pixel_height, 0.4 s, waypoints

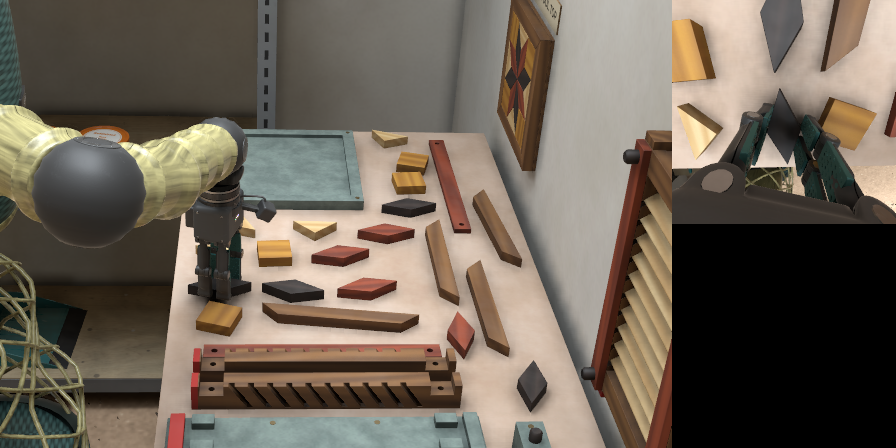R -140 973 1461, 0 100 0, -25 1 -97, 38. Base. Camera 1005, 2 51 86, 100 -4 0

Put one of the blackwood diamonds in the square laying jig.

R222246072499496500497 B500500500
